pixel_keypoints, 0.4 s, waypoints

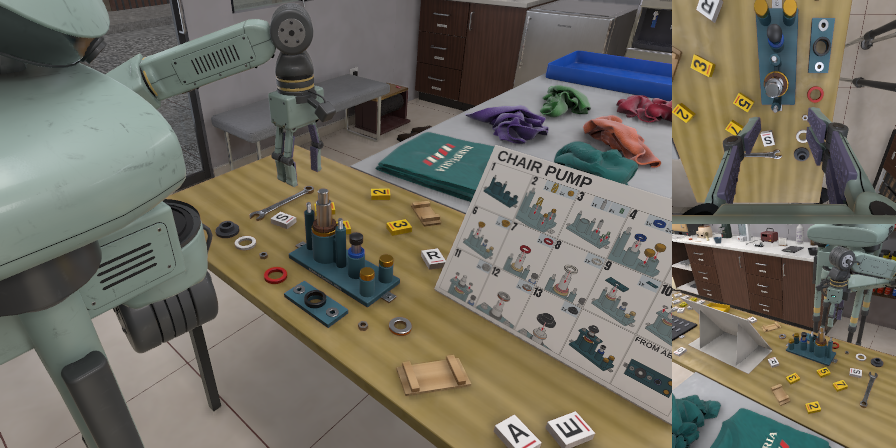R -64 -104 887, 3 84 54, -71 40 -59, 59. Base. Camera 598, -2 -84 -54

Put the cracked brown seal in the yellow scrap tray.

R460322500480406500449426500 B515463500
